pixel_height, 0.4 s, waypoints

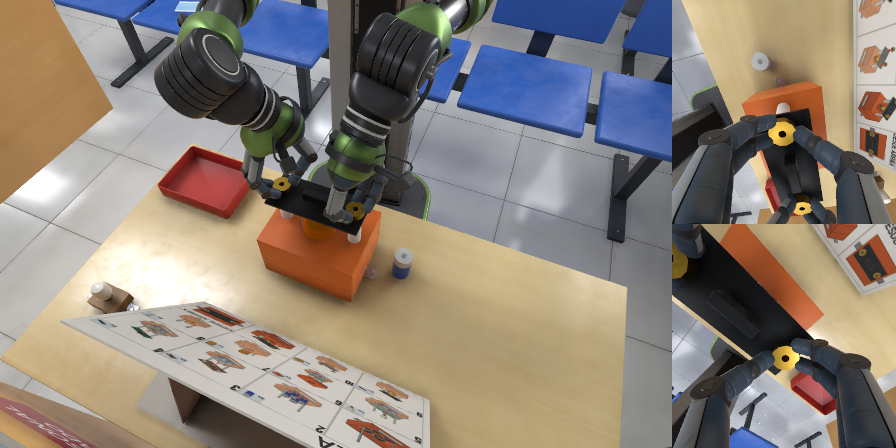R -95 505 430, -1 100 0, -90 -1 -44, 18, tips 0 -18 142, 12 16 144, -12 18 145. L 20 505 377, 0 100 1, -67 1 -75, 17, tips 0 18 144, 12 -16 145, -12 -17 146. Base. Camera 693, -1 82 57, 100 2 0

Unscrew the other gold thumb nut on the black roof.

R281181190500503500488t500501500i500499499m500500500 L354207190499503500488t500499500i500501500m500501500 B500500500
